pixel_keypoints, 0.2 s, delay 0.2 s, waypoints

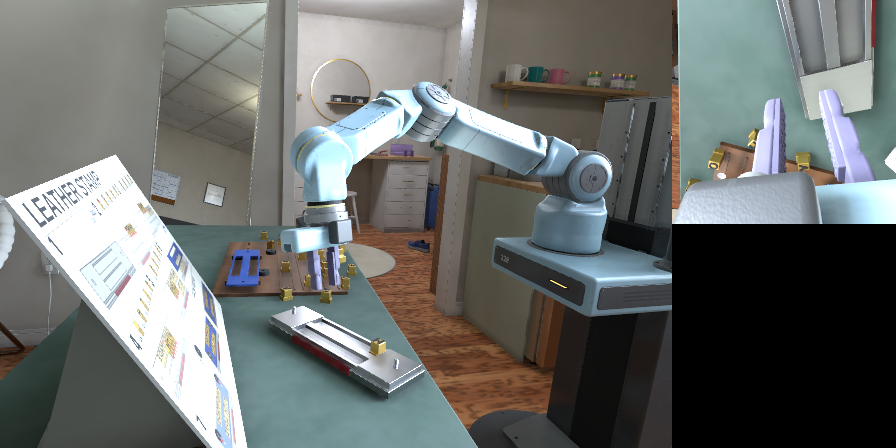R -8 88 681, 8 99 7, -76 11 -64, 25. Base. Camera 312, 4 -98 -21

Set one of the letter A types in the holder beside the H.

R460455611472549618451555624 B500500500
